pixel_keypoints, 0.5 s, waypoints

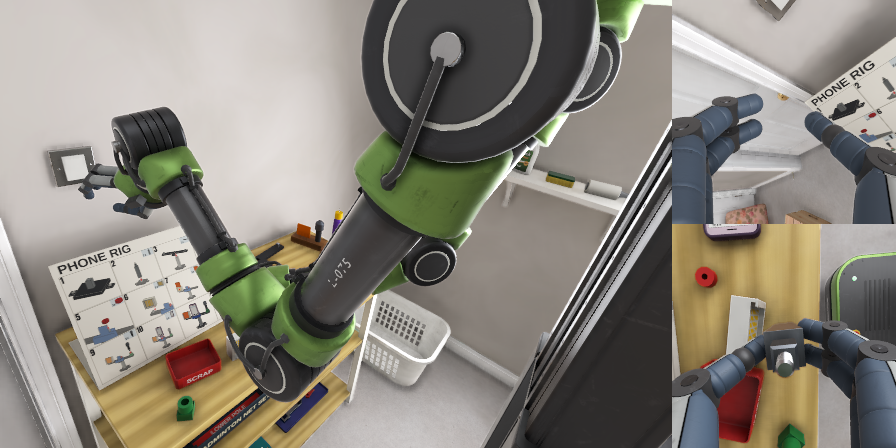R -206 258 853, 8 71 70, 81 36 -46, 20, tips 0 -18 144, 12 19 146, -12 19 146. L -420 -47 643, -87 14 48, 47 58 67, 34, tips 0 26 145, 12 -25 146, -12 -25 146. Base. Camera 776, 13 -87 -47

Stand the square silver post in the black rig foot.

R404590547423628536429634540t500521491i500483494m500483494 L312441500284473497260448503t500500500i500500500m500500500
